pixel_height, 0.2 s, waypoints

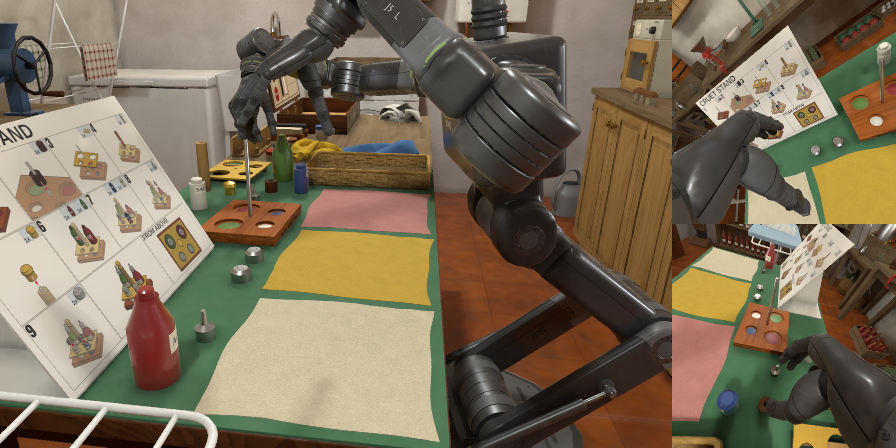R -161 246 1212, 32 94 -13, -44 2 -90, 52, tips 15 16 125, 23 84 126, 6 82 125, -10 40 65, -21 39 59. L -70 149 769, 0 100 0, 100 0 3, 96, tips 15 12 123, 21 -106 124, 4 -106 125, -13 -107 122, -28 -104 102. Base. Camera 385, 0 36 93, 100 0 0

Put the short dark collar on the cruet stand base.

R265134134498490498502t500496500i500498500m500500500r500500501l500500501 L286127237500500500500
